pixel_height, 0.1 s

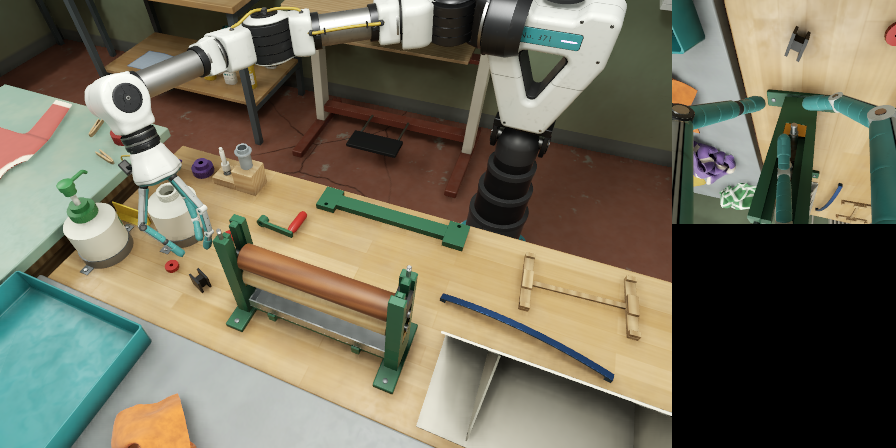R -307 676 563, 24 91 -33, 81 0 59, 46, tips 0 -30 199, 26 15 199, -25 15 199. Base. Camera 830, -4 75 66, 100 5 0

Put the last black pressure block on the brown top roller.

R194259092497488499501t500500500i500500500m500500500 B500500500
